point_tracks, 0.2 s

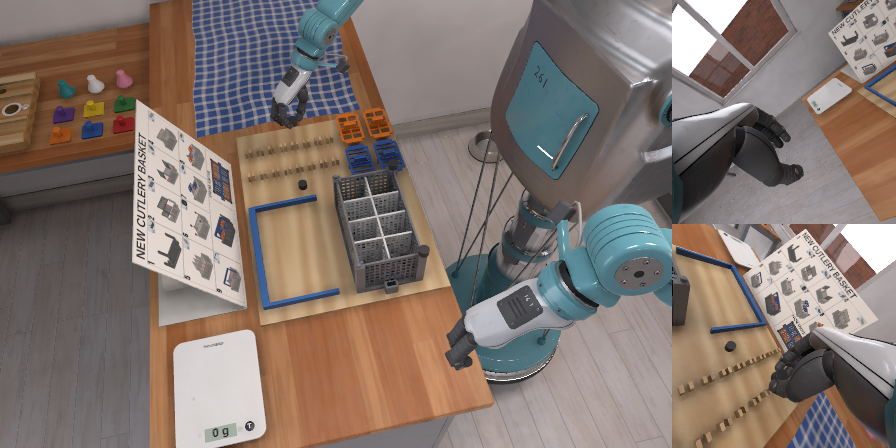R -103 -253 1254, 4 56 83, -78 54 -32, 14, tips 15 33 124, 21 62 125, 4 62 125. L 186 152 652, 5 56 83, 94 -30 15, 40, tips 15 -19 124, 21 -74 125, 4 -74 125. Base. Camera 1027, -5 -56 -83
0: (286.7, 79.9, 1.154)
1: (298.3, 115.4, 1.259)
2: (286.9, 122.1, 1.248)
3: (0.015, 0.033, 0.124)
4: (0.021, 0.062, 0.125)
5: (0.004, 0.062, 0.125)
10: (503.5, 302.8, 0.552)
11: (503.6, 335.8, 0.656)
12: (460.7, 351.5, 0.648)
13: (0.015, -0.019, 0.124)
14: (0.021, -0.074, 0.125)
15: (0.004, -0.074, 0.125)
base: (0.000, 0.000, 0.000)

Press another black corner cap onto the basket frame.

0: (297.0, 89.8, 1.118)
1: (306.1, 126.9, 1.221)
2: (299.2, 131.2, 1.214)
3: (0.016, 0.044, 0.121)
4: (0.020, 0.056, 0.123)
5: (0.004, 0.058, 0.123)
10: (503.4, 302.7, 0.552)
11: (503.5, 335.8, 0.656)
12: (460.7, 351.5, 0.647)
